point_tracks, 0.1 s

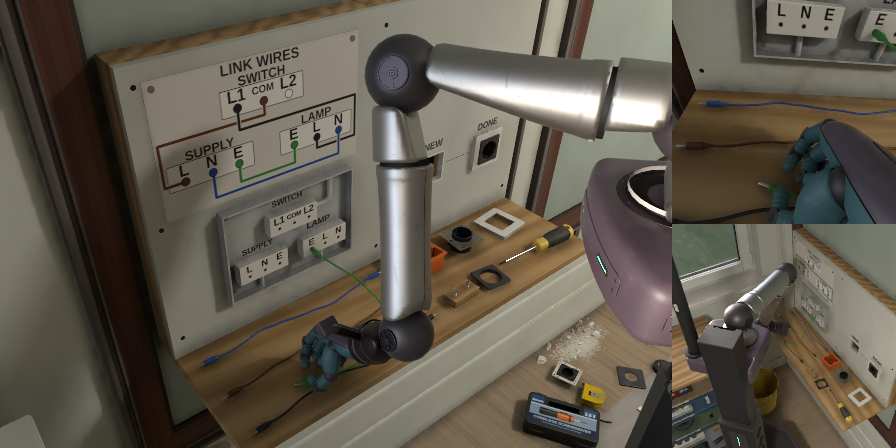R -48 251 1013, -48 80 37, -30 -54 78, 8, tips 17 31 106, 18 63 108, 7 43 74, -10 40 66, -21 39 59. Base. Camera 802, 0 -82 -57
0: (341.1, 321.9, 0.969)
1: (308.1, 382.0, 1.002)
2: (303.7, 369.6, 1.024)
3: (0.017, 0.031, 0.106)
4: (0.018, 0.063, 0.108)
5: (0.007, 0.043, 0.074)
6: (-0.010, 0.040, 0.066)
7: (-0.021, 0.039, 0.059)
base: (0.000, 0.000, 0.000)

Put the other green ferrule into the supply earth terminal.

0: (338.5, 329.5, 0.979)
1: (305.8, 388.8, 1.012)
2: (301.4, 376.0, 1.034)
3: (0.018, 0.030, 0.106)
5: (0.006, 0.044, 0.074)
6: (-0.010, 0.040, 0.065)
